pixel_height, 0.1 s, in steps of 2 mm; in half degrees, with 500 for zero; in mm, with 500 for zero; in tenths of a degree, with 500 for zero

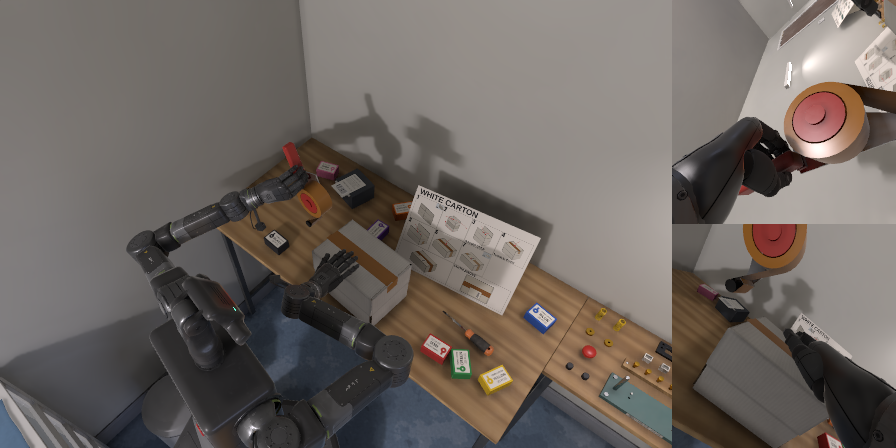R -54 1277 790, 24 92 32, 56 -40 73, 28, tips 55 104 75, 27 143 98, 5 150 106, -17 144 99, -40 124 84. L -138 1045 1018, 67 -9 73, -63 44 63, 16, tips 6 -28 124, 21 -58 125, 4 -60 123, -12 -61 122, -27 -62 110. Base. Camera 2273, -3 78 62, 100 3 0

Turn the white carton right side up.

R331277507500500500502i500500500m499503497r500500500l500500500 L299175621501500500485t504468487i499510496m500501499r500508497l501504499 B500500500
